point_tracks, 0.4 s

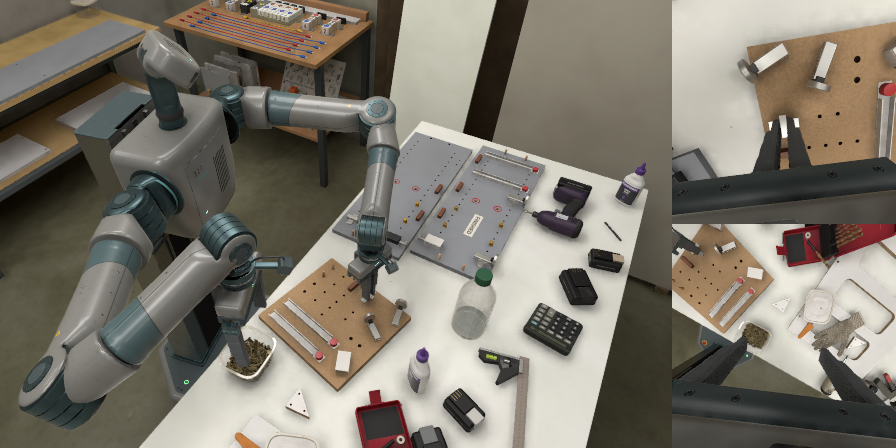R -165 208 933, 2 70 71, -13 70 -70, 122. L 94 200 1379, 2 70 71, -71 51 -49, 11. Base. Camera 1971, -2 -70 -71
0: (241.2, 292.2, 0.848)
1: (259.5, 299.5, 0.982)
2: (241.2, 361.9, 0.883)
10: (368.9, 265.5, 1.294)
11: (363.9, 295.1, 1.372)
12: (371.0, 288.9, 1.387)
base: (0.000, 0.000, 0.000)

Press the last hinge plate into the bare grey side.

0: (241.1, 292.3, 0.848)
1: (259.4, 299.6, 0.982)
2: (241.0, 362.0, 0.883)
10: (372.2, 243.4, 1.303)
11: (368.4, 273.1, 1.383)
12: (372.9, 269.1, 1.393)
